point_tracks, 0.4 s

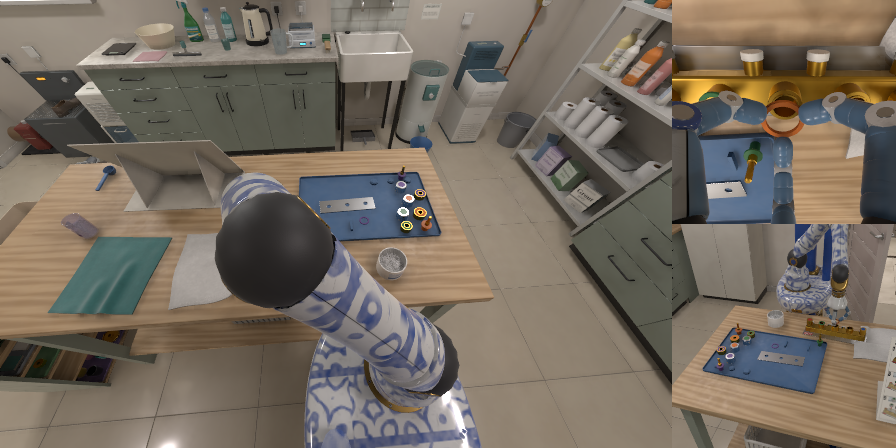R -147 88 710, -1 60 80, -87 -40 29, 31, tips 0 -24 133, 20 11 133, -20 11 132. Base. Head -4 54. Camera 1588, 0 -59 -81
0: (277.7, 229.5, 0.613)
1: (292.1, 256.8, 0.702)
2: (278.3, 249.2, 0.717)
3: (0.000, -0.024, 0.133)
4: (0.020, 0.011, 0.133)
5: (-0.020, 0.011, 0.132)
base: (0.000, 0.000, 0.000)
head: (-0.070, 0.943)

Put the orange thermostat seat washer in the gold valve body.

0: (278.5, 233.1, 0.630)
1: (290.4, 258.4, 0.720)
2: (280.9, 253.1, 0.731)
3: (0.000, -0.021, 0.131)
4: (0.016, 0.007, 0.130)
5: (-0.016, 0.009, 0.130)
